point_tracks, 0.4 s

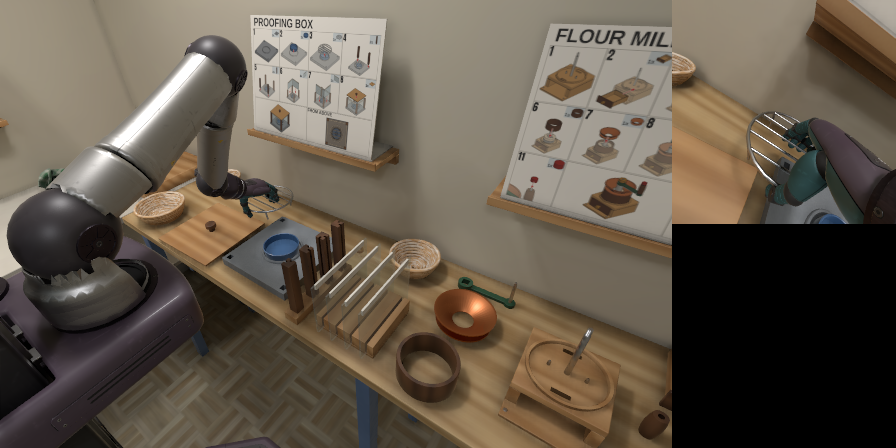R -241 -57 1131, 8 63 77, 58 -66 48, 69, tips 15 7 124, 21 93 126, 4 89 125, -13 89 122, -28 90 109. Base. Camera 702, -6 -81 -59
0: (247.6, 176.6, 1.038)
1: (247.9, 213.8, 1.110)
2: (267.5, 195.7, 1.152)
3: (0.015, 0.007, 0.124)
4: (0.021, 0.093, 0.126)
5: (0.004, 0.089, 0.125)
6: (-0.013, 0.089, 0.122)
7: (-0.028, 0.090, 0.109)
base: (0.000, 0.000, 0.000)

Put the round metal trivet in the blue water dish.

0: (254.8, 195.4, 0.941)
1: (256.4, 233.2, 1.016)
2: (273.9, 216.1, 1.051)
3: (0.014, 0.026, 0.124)
4: (0.021, 0.084, 0.127)
5: (0.004, 0.080, 0.124)
6: (-0.012, 0.082, 0.121)
7: (-0.028, 0.089, 0.109)
